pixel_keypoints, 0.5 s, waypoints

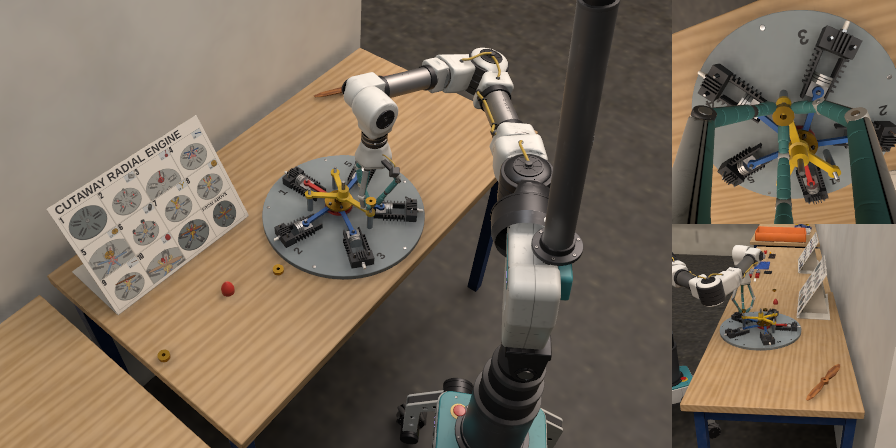R 87 -56 1681, 0 65 76, -100 4 -3, 21, tips 0 -17 198, 14 8 199, -16 9 199. Base. Camera 1346, -1 -65 -76

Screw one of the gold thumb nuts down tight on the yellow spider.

R537419506539470505529471505t500513496i481490493m521489492 B500500500
